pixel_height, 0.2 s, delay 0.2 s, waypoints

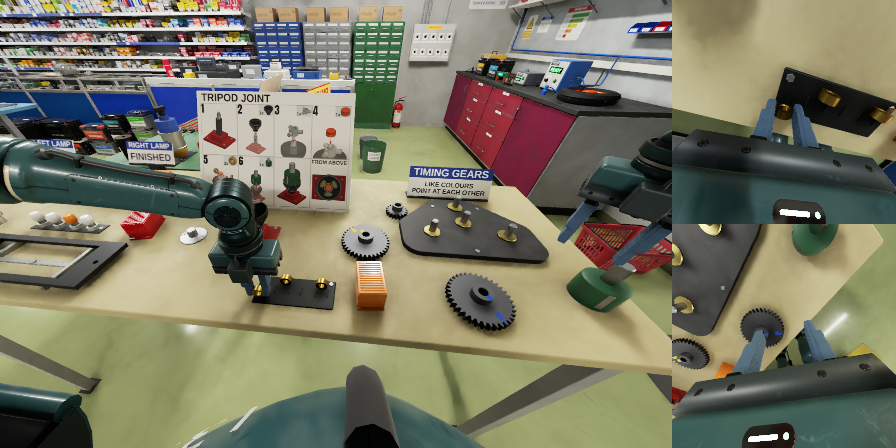R 395 242 246, 1 100 1, 70 0 -72, 55. L -159 395 273, -1 100 -1, 100 1 -3, 24. Base. Camera 421, 0 63 77, 100 0 0

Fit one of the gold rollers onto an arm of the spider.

R593243180 L255272065500518499494 B500500500
